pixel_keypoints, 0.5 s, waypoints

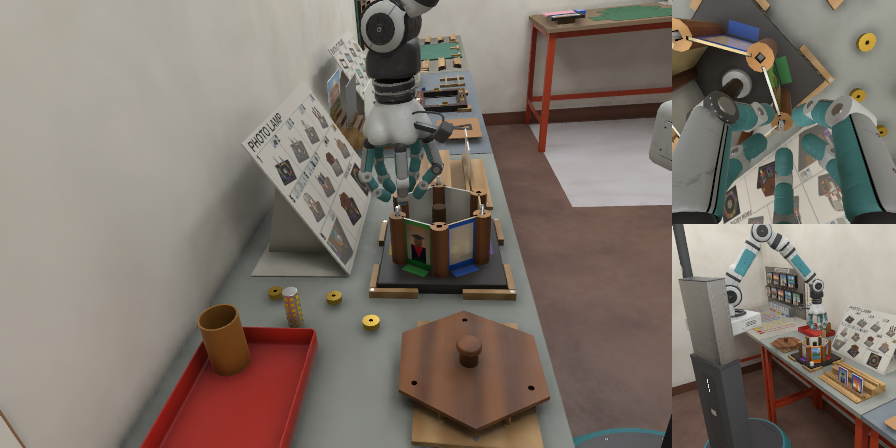R 105 -55 769, 12 87 48, -93 -6 35, 35, tips 0 -27 146, 24 -8 145, 15 21 145, -14 20 145, -24 -7 145. Base. Camera 502, -12 -87 -48

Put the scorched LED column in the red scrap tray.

R598335557617438552582436553t500498501i503499501m502502501r498502501l497499501 B501500500
